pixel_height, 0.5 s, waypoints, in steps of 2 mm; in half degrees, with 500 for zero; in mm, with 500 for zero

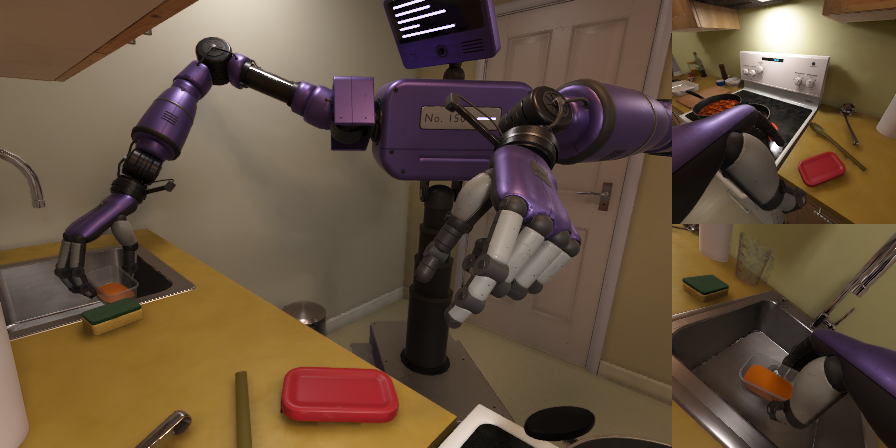R -604 393 893, 8 100 -5, -60 0 -80, 64, tips 26 37 217, 37 127 219, 7 127 219, -21 122 213, -48 125 191. L 151 204 465, -55 83 -3, -4 1 100, 75, tips 26 -12 218, 26 -150 219, 11 -76 130, -17 -70 116, -37 -68 104. Camera 1206, 0 24 97, 100 -1 0

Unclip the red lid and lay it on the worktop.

R104287398502499503485t502535492i499479496m500488497r500501500l500499500 L443286501502501499500t500500500i500501500m501500500r500500500l501500500
